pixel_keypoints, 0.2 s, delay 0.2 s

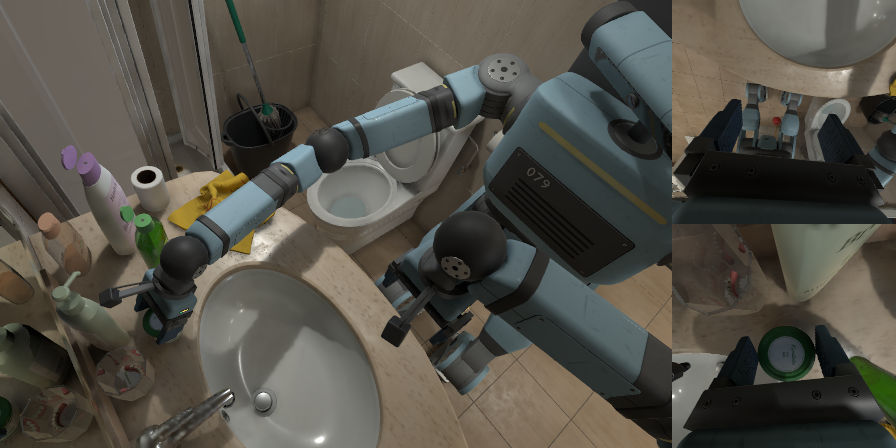R -342 182 750, -50 72 49, -66 -68 32, 71. L 120 117 576, -15 54 83, -60 -72 36, 94. Camera 1755, 15 -54 -83

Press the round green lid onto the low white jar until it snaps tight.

R342588526334670527313624522 L612563500
